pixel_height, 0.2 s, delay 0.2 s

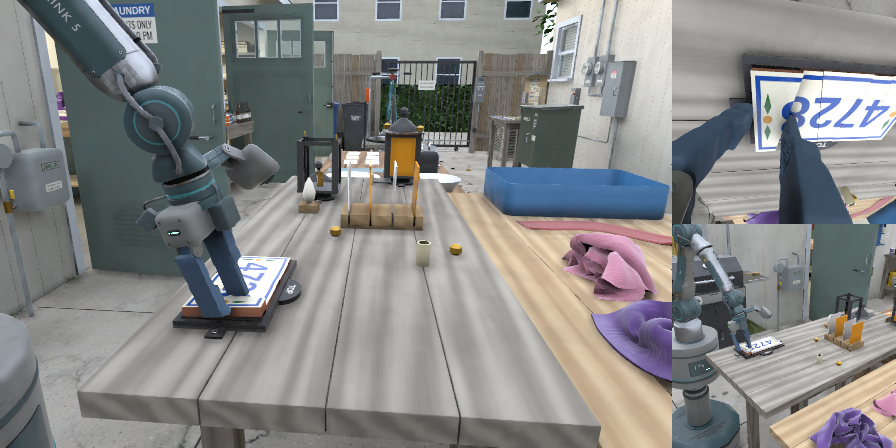R -143 272 572, 26 96 12, 28 -19 94, 39. Base. Camera 310, 0 29 96, 100 0 0

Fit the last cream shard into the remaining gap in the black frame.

R231292033502500502490
